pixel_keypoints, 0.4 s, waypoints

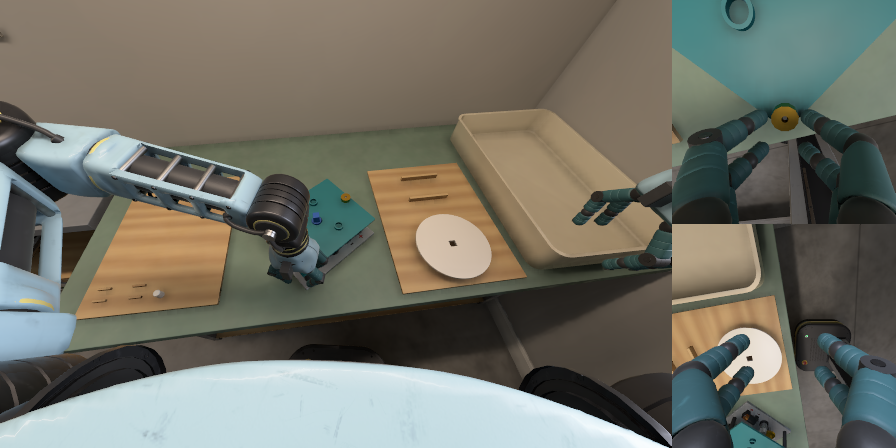R 432 25 354, 1 55 84, -3 84 -55, 63, tips 19 -40 131, 19 40 131, -19 40 131, -19 -40 131. L -74 102 473, -1 55 83, 99 14 -8, 30, tips 19 23 131, 19 -23 131, -19 -23 131, -19 23 131. Base. Camera 1348, 0 -55 -84

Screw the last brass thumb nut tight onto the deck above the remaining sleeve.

R868445500753488504789561496t500499500i500500500m500501501r500500500 L467526508480554532466578482t500500500i500501500m500500500r500500500
